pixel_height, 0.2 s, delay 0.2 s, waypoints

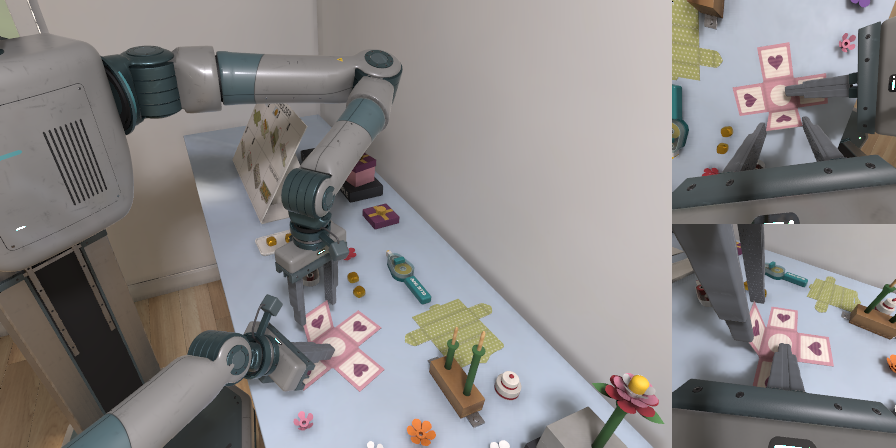R -27 670 522, 56 64 53, 69 0 -73, 0. L -47 612 582, 1 100 -1, -73 0 -69, 67. Base. Camera 688, -1 58 82, 100 1 0

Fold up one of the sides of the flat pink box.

R325353014499500501500 L311305071500500501511 B500500500
